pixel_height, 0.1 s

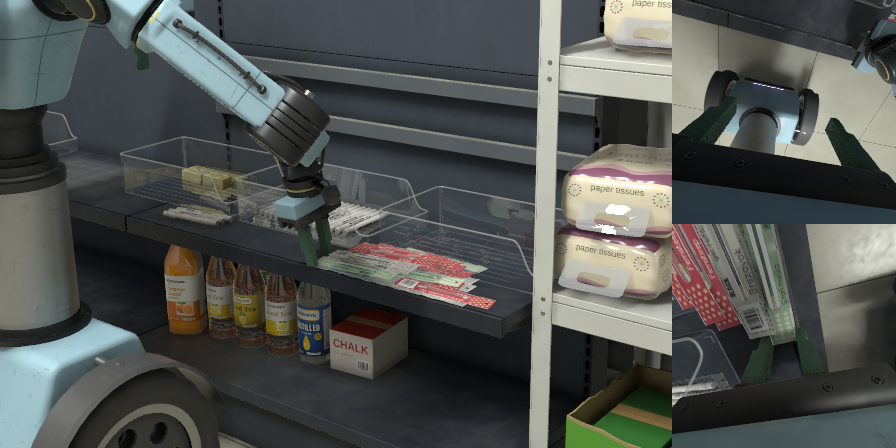R -50 658 1850, 15 99 8, -67 16 -73, 29. L -298 323 1889, 0 100 0, 76 0 -65, 110. Camera 678, -1 31 95, 100 3 0

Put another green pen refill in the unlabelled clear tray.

R314252021498500502491
